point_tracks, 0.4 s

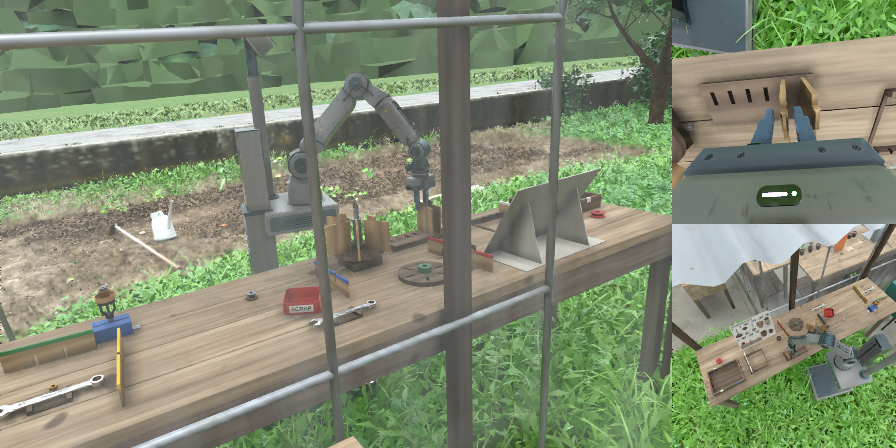R 342 -72 1963, 9 95 29, 87 -22 44, 28. Base. Camera 1464, -9 -95 -29
0: (419.5, 175.4, 1.928)
1: (415.8, 206.1, 1.952)
2: (425.4, 203.7, 1.973)
base: (0.000, 0.000, 0.000)

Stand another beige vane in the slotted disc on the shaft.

0: (419.4, 175.4, 1.927)
1: (418.5, 205.4, 1.958)
2: (422.6, 204.3, 1.967)
